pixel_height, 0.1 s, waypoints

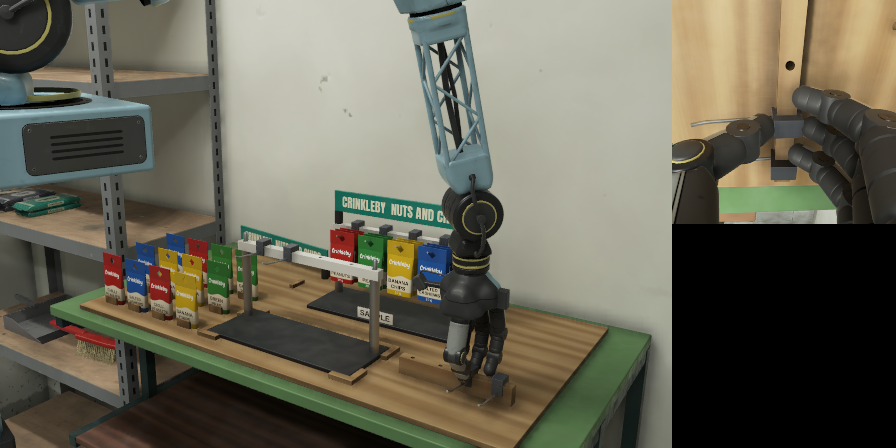R 226 551 1101, 4 100 6, 57 -7 82, 23, tips 0 -20 175, 30 15 176, 0 26 179, -30 15 176. Camera 614, 0 26 96, 100 0 0

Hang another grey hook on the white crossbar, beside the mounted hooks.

R468363064500500500486t500507498m500488496r500500500
